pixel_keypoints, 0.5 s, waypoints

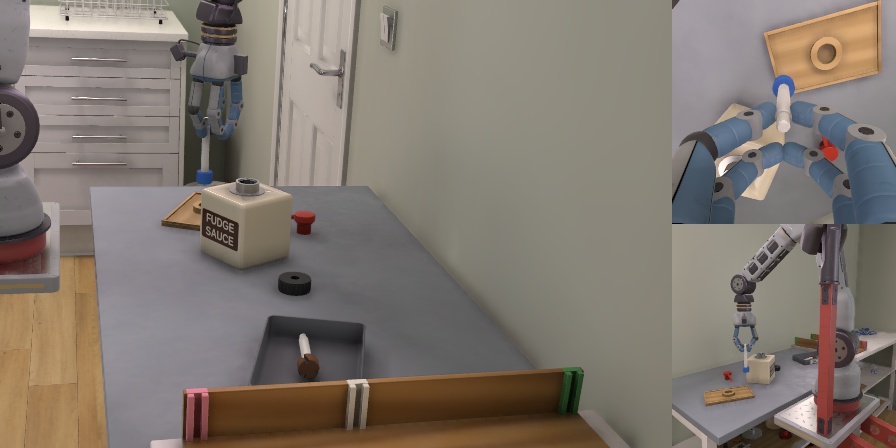R -205 -160 1687, -8 94 33, 40 -27 88, 7, tips 18 -12 146, 18 12 146, -18 4 143, -18 -7 144. Camera 600, 7 -94 -33

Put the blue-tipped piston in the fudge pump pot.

R426219431422334434423331431t500513494i500481492m500489495r500512494
